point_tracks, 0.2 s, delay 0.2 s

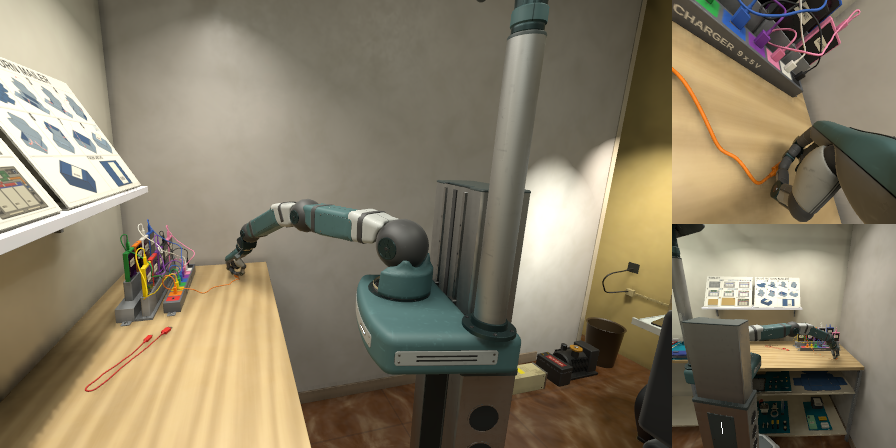R -405 214 1358, 10 91 39, -87 -11 48, 0, tips 17 39 106, 20 50 107, 6 44 65. Base. Camera 501, 3 -98 -20
0: (230.5, 249.0, 1.311)
1: (238.8, 275.1, 1.353)
2: (235.2, 274.2, 1.363)
3: (0.017, 0.039, 0.106)
4: (0.020, 0.050, 0.107)
5: (0.006, 0.044, 0.065)
base: (0.000, 0.000, 0.000)

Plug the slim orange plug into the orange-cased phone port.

0: (229.9, 247.4, 1.301)
1: (239.9, 272.7, 1.350)
2: (234.2, 271.4, 1.362)
3: (0.017, 0.027, 0.107)
4: (0.018, 0.067, 0.108)
5: (0.006, 0.044, 0.073)
